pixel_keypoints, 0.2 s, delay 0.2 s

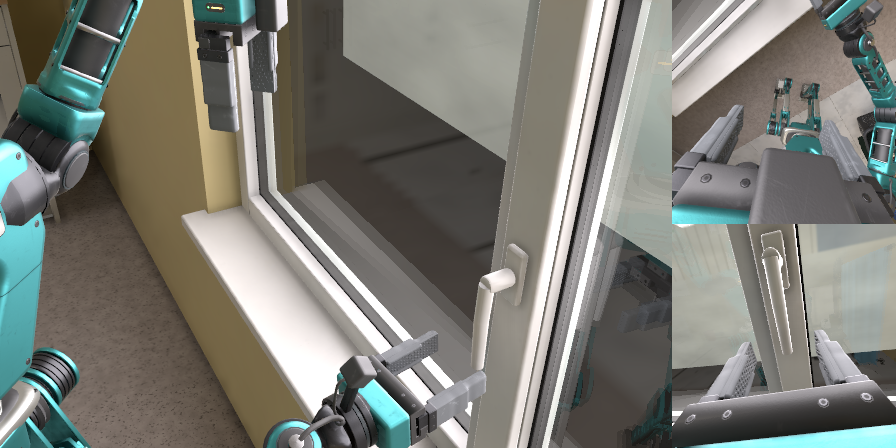R 129 159 820, 84 -37 41, 54 44 -72, 71. L -95 -131 755, 0 84 54, -29 52 -80, 94. Camera 1551, 0 -84 -54

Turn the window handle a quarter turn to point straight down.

R467835460531709474594804450 L399141500
